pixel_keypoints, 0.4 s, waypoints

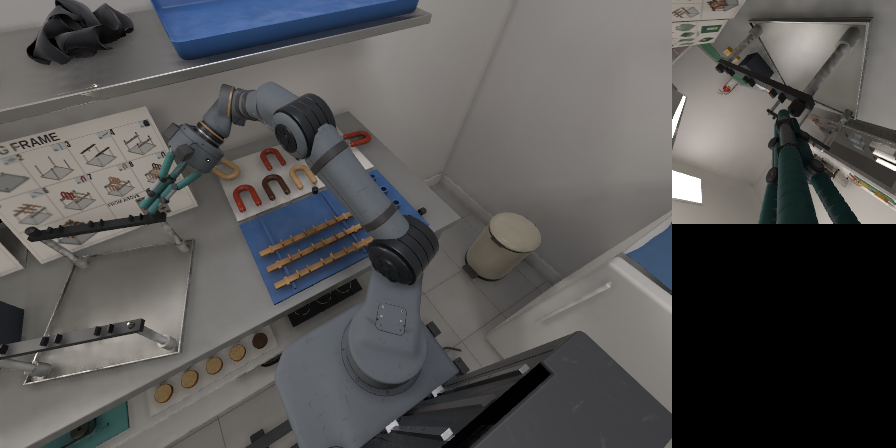R -425 -43 621, -66 75 3, 35 28 89, 5. Base. Camera 668, 0 -59 -81

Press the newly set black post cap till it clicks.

R351420523315475528323479518 B500500500
